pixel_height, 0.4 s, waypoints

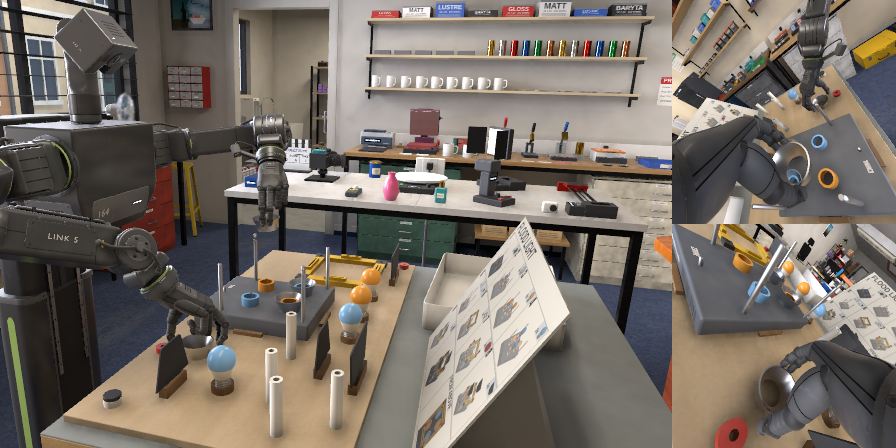R -236 437 813, 0 100 0, 96 0 28, 68, tips 12 -1 104, 20 79 105, 5 80 105, -9 34 55, -18 33 50. L -142 268 1050, 0 100 0, -15 0 99, 54, tips 13 -6 104, 20 -73 106, 5 -72 105, -8 -34 53, -18 -33 48. Base. Camera 476, 1 26 97, 100 -3 0

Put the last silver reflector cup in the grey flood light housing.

R196339041500500500501t500500500i500500500m500500500r500500500l500500500 L265256122499504500497t500497500i500500500m500502501r500500500l500500500 B500500500
